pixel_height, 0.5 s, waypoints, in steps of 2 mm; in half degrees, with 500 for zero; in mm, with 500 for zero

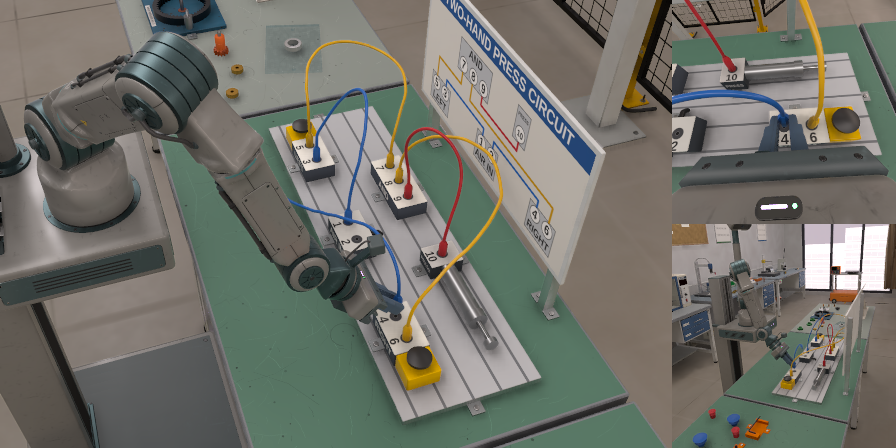R 97 1037 826, 66 72 23, 34 -1 -94, 14. Camera 1928, 0 72 70, 100 0 0

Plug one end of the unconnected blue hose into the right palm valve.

R390307438501500501486
